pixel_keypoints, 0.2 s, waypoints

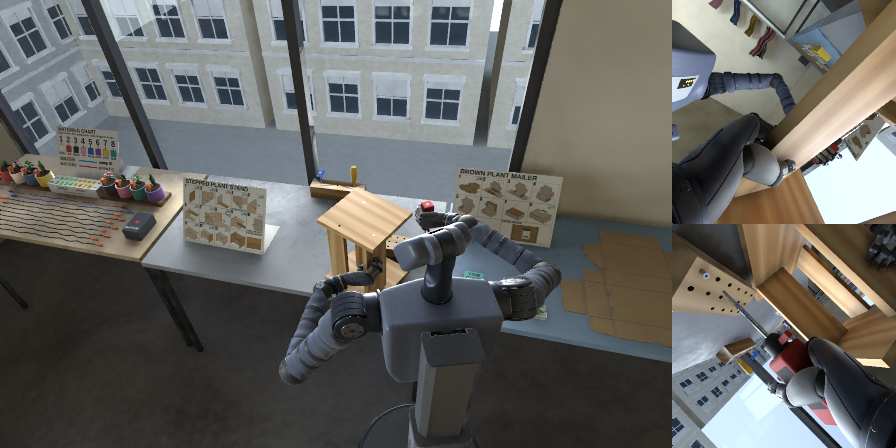R 343 -53 1787, -24 -58 78, -90 43 4, 0, tips 24 33 125, 21 47 113, 5 33 94, -8 32 94, -26 43 104. L 146 138 1651, 54 -75 39, -82 -34 46, 11, tips 16 -32 124, 22 -58 125, 4 -59 125, -13 -58 120, -27 -56 108. Base. Camera 2225, -8 -74 -67

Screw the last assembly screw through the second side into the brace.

R595512511585484511581487511t496520495i498485491m501493483r502493491l510493495 L521593499535553498541556501t506449465i497528486m501512494r500505498l501503499
